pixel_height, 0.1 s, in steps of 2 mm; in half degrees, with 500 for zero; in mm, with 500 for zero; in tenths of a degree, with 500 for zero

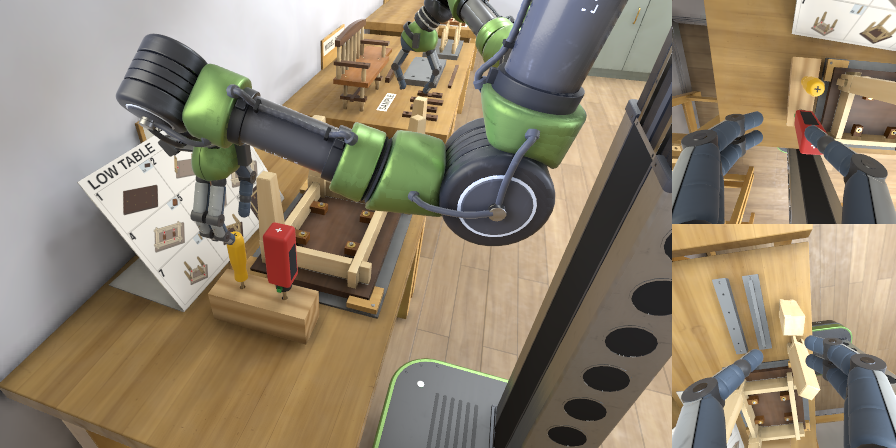R 207 401 1108, 2 100 -2, 93 -3 -36, 46, tips 0 -32 146, 12 31 147, -12 31 147. L -150 381 499, 0 100 0, 33 0 94, 45, tips 0 32 145, 12 -31 147, -12 -31 147. Base. Camera 1413, 0 61 79, 100 0 0

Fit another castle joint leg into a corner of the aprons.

R421086501501517499501t500500500i500500500m500501500 L232219516500500500501t500499500i500500500m500500500 B500500500
